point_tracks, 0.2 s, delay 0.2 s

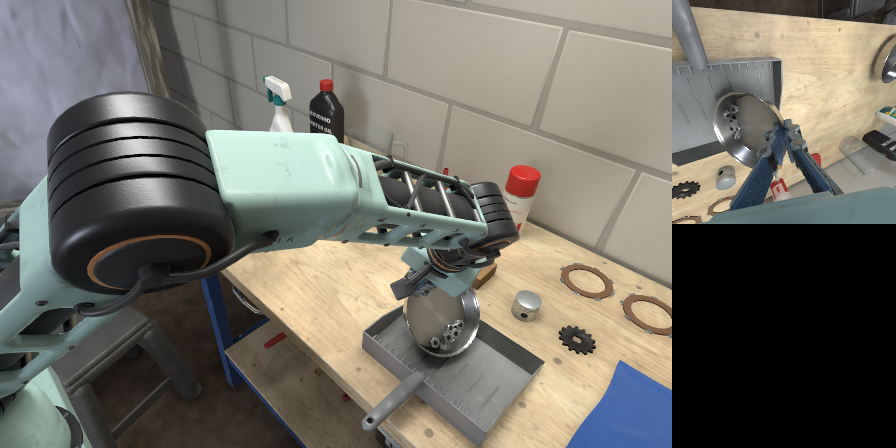R 136 104 731, -8 38 92, -80 -58 17, 4. Camera 657, 1 -79 -62
0: (435.4, 262.7, 0.620)
1: (420.6, 288.0, 0.729)
2: (408.7, 279.4, 0.733)

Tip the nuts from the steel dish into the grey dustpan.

0: (462.9, 293.3, 0.583)
1: (432.2, 294.7, 0.700)
2: (423.3, 286.6, 0.699)
